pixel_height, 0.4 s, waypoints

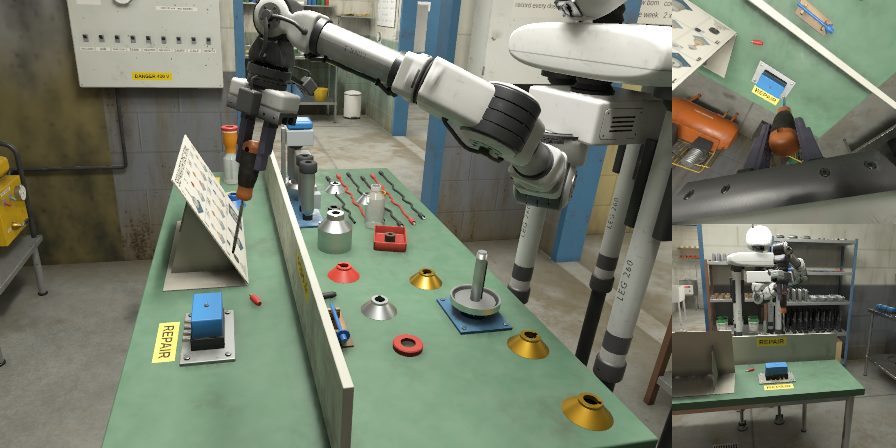R -132 236 834, -21 98 -6, 81 14 -56, 31. Base. Camera 608, 1 38 92, 100 -3 0

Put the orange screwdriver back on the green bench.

R311141412510434524495 B500500500
